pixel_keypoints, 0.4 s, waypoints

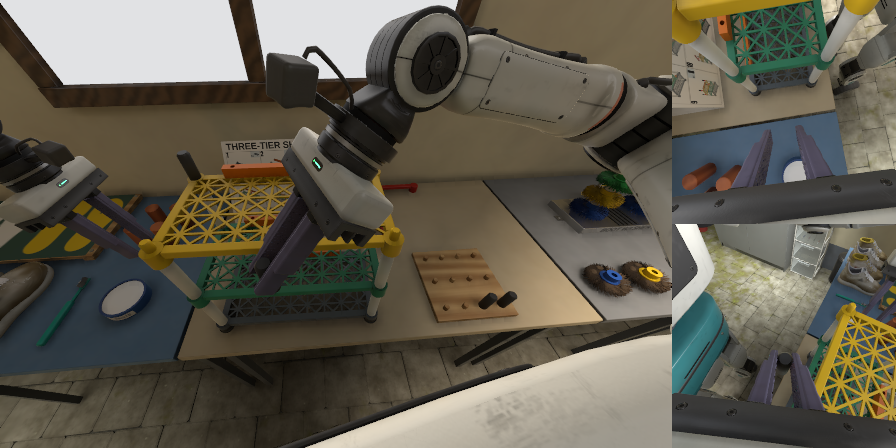R -87 62 274, -57 73 37, -44 -65 62, 21. L -411 39 462, 26 65 71, 6 73 -68, 38. Base. Head -15 47. Camera 584, 0 -68 -73

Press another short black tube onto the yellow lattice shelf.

R350394498316519540319502493 L238465500294544500309511500 B500500500
